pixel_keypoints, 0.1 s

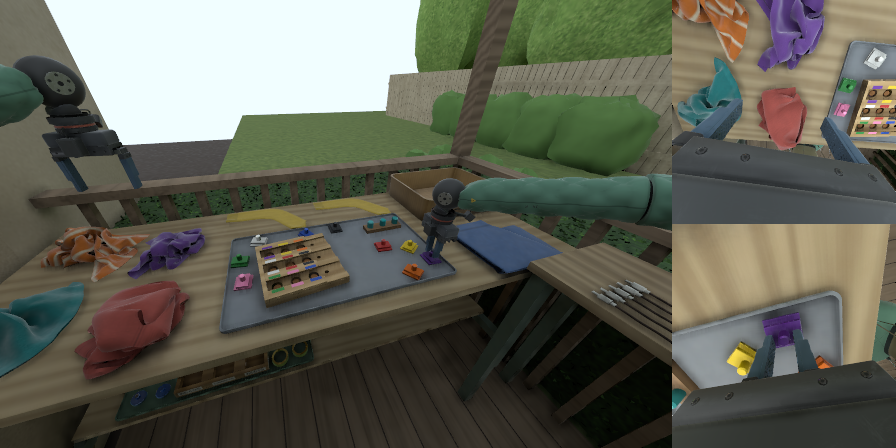R 324 91 752, 0 85 53, 27 51 -82, 26. L -553 -96 545, 0 85 53, 99 -8 14, 110. Camera 1314, 0 -85 -53

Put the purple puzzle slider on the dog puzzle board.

R604495504591535503599547504 L244361499303437499244442499
